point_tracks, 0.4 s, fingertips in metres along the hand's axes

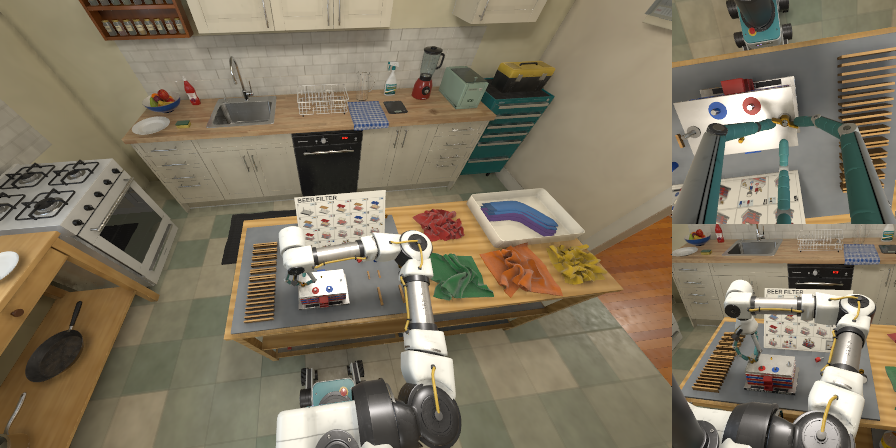R -134 229 917, 0 60 80, -85 -42 32, 32, tips 0 -21 200, 22 11 200, -18 10 199. Base. Camera 1007, 0 -61 -80
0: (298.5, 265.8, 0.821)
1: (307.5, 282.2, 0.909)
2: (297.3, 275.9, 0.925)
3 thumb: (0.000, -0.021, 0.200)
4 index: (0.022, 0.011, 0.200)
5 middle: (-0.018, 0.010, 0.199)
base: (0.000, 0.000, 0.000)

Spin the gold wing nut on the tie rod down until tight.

0: (297.7, 265.6, 0.816)
1: (305.4, 280.6, 0.908)
2: (297.6, 277.4, 0.916)
3 thumb: (0.000, -0.024, 0.200)
4 index: (0.005, 0.011, 0.196)
5 middle: (-0.018, 0.011, 0.200)
